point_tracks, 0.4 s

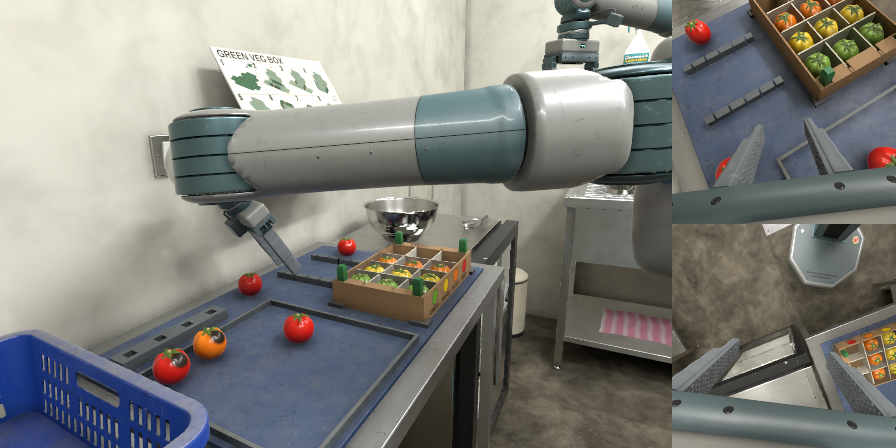R 548 -256 1011, 5 97 24, -89 15 -43, 128. L -108 84 925, 49 72 49, 56 17 -81, 58. Base. Camera 405, -5 -97 -24
0: (570.3, 61.3, 0.982)
1: (585.8, 113.6, 1.043)
2: (544.8, 116.3, 0.980)
10: (253.3, 221.6, 0.867)
11: (294.0, 266.3, 0.894)
12: (277.2, 257.4, 0.957)
base: (0.000, 0.000, 0.000)

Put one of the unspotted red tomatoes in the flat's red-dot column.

0: (570.2, 61.3, 0.982)
1: (585.8, 113.7, 1.043)
2: (544.8, 116.4, 0.980)
10: (213.4, 237.5, 0.887)
11: (261.3, 262.6, 0.956)
12: (237.2, 257.5, 1.000)
